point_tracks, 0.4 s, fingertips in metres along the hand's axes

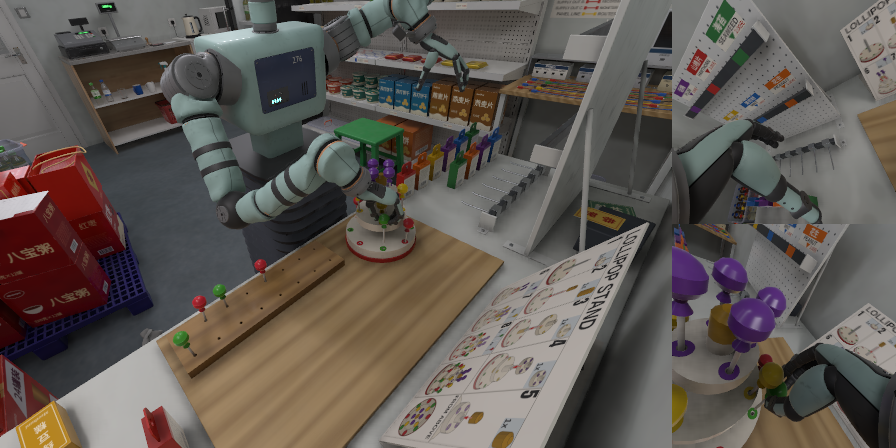R 109 -15 724, 13 64 76, 97 8 -23, 19, tips 13 23 104, 18 56 105, 3 55 105. L 249 -327 763, 7 79 61, -96 -12 26, 81, tips 13 10 103, 18 -89 104, 3 -90 105. Base. Camera 577, -7 -79 -61
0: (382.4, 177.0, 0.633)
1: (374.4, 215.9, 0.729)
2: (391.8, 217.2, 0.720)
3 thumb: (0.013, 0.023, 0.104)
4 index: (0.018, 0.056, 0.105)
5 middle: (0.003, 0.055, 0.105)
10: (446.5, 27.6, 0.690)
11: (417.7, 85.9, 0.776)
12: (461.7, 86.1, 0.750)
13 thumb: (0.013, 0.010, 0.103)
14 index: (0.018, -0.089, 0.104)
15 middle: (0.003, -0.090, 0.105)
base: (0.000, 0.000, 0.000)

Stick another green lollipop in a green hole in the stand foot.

0: (382.0, 182.5, 0.638)
1: (377.3, 220.7, 0.732)
2: (388.1, 221.5, 0.726)
3 thumb: (0.014, 0.034, 0.102)
4 index: (0.018, 0.049, 0.103)
5 middle: (0.003, 0.051, 0.103)
10: (446.7, 27.7, 0.690)
11: (417.9, 86.0, 0.776)
12: (461.9, 86.2, 0.750)
